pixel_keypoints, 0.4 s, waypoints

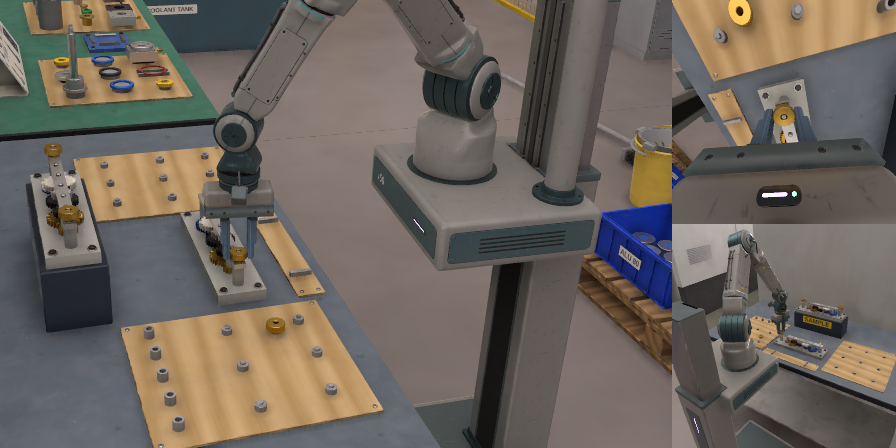R -164 44 1624, -5 89 46, -98 4 -19, 29. Base. Camera 870, 5 -89 -46

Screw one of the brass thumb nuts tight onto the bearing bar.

R402441500405540495398533507 B500500500
